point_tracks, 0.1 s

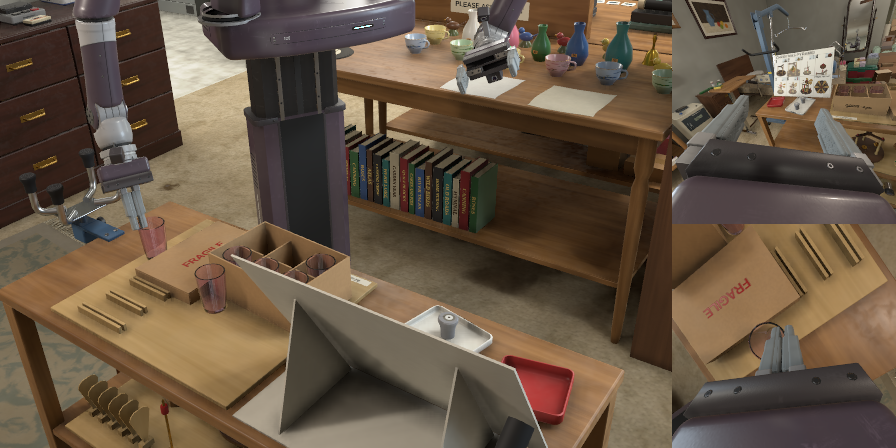R -388 -2 1474, 25 96 7, -89 26 -38, 5. L 301 -293 1495, -21 55 -81, -88 25 40, 94. Base. Camera 796, -5 -87 -49
0: (120.9, 163.0, 1.466)
1: (144.0, 220.5, 1.479)
2: (131.3, 223.9, 1.470)
10: (488.3, 54.2, 1.592)
11: (458.6, 85.5, 1.517)
12: (513.5, 66.7, 1.472)
base: (0.000, 0.000, 0.000)

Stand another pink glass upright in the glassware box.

0: (120.4, 161.4, 1.464)
1: (142.9, 219.1, 1.477)
2: (131.5, 222.1, 1.469)
10: (488.2, 54.3, 1.592)
11: (458.5, 85.6, 1.517)
12: (513.5, 66.7, 1.472)
